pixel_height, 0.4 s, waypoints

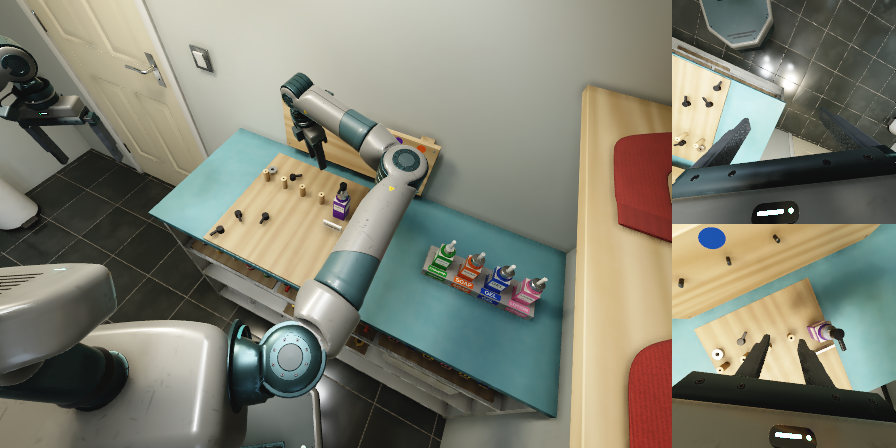R -32 691 727, 18 98 10, 52 -1 -86, 52. L -636 587 602, 0 100 0, -99 0 -11, 128. Base. Camera 894, 3 82 57, 100 -4 0

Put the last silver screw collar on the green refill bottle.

R278148161506438495500 L089156307500500500500 B500500500
